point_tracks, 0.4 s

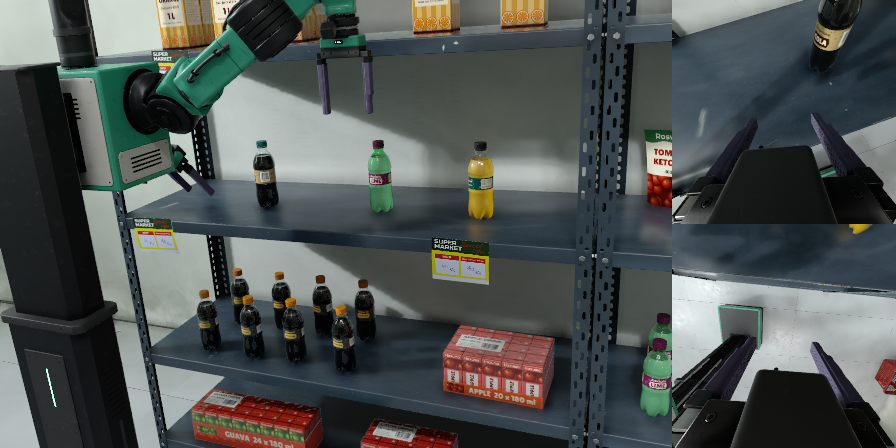R 23 -231 1301, 8 95 30, 91 6 -41, 80. L -361 -92 1718, 45 55 70, 78 14 -61, 80. Camera 1348, -8 -95 -31
0: (342.1, 44.5, 1.265)
1: (323.8, 107.2, 1.322)
2: (370.0, 106.5, 1.281)
10: (168.3, 159.5, 1.634)
11: (209.8, 189.9, 1.688)
12: (185.0, 185.9, 1.749)

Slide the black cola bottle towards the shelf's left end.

0: (342.2, 44.5, 1.265)
1: (324.0, 107.3, 1.322)
2: (370.2, 106.6, 1.281)
10: (193.8, 158.9, 1.629)
11: (240.8, 179.7, 1.679)
12: (218.4, 175.1, 1.749)
